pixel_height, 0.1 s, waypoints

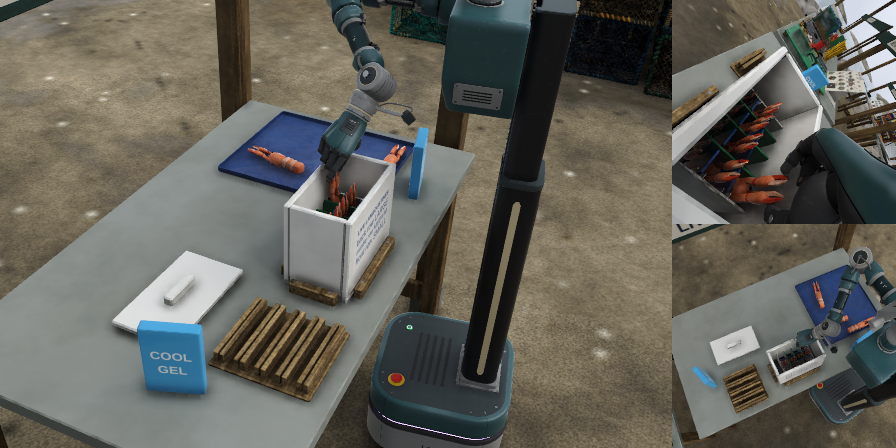R 32 867 1416, -29 95 12, -40 0 -92, 25, tips 15 20 124, 15 74 125, 6 45 69, -10 42 61, -22 40 54. Base. Camera 1063, 2 58 81, 100 -4 0

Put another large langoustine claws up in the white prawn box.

R334160226500500500499t500500500i500500500m500499504r501498504l501499505 B500500500
